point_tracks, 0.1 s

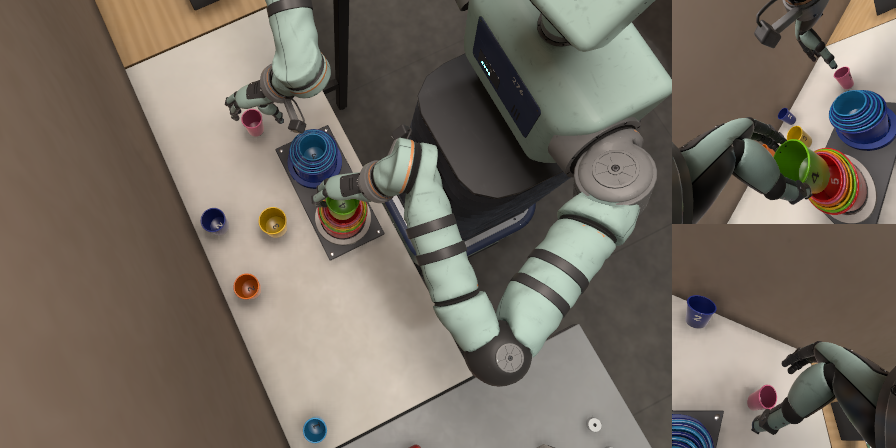R -148 -203 970, 2 22 97, -99 -12 4, 71, tips 13 -3 105, 18 81 105, 3 80 105. L 12 -47 907, 1 23 97, 100 -6 1, 53, tips 13 -6 105, 18 -72 106, 3 -72 106. Base. Camera 1050, -1 -22 -98
0: (245.0, 85.2, 0.853)
1: (280.5, 118.6, 0.968)
2: (233.5, 113.2, 0.972)
3: (0.013, -0.003, 0.105)
4: (0.018, 0.081, 0.105)
5: (0.003, 0.080, 0.105)
10: (342.0, 174.9, 0.790)
11: (362.3, 195.2, 0.907)
12: (321.0, 197.7, 0.906)
13: (0.013, -0.006, 0.105)
14: (0.018, -0.072, 0.106)
15: (0.003, -0.072, 0.106)
base: (0.000, 0.000, 0.000)

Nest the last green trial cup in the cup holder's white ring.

0: (238.7, 82.8, 0.852)
1: (273.7, 119.6, 0.966)
2: (228.2, 107.6, 0.972)
4: (0.018, 0.082, 0.105)
10: (342.4, 174.2, 0.790)
11: (358.5, 194.5, 0.907)
12: (325.7, 196.4, 0.907)
13: (0.014, -0.017, 0.105)
14: (0.018, -0.066, 0.105)
15: (0.003, -0.069, 0.105)
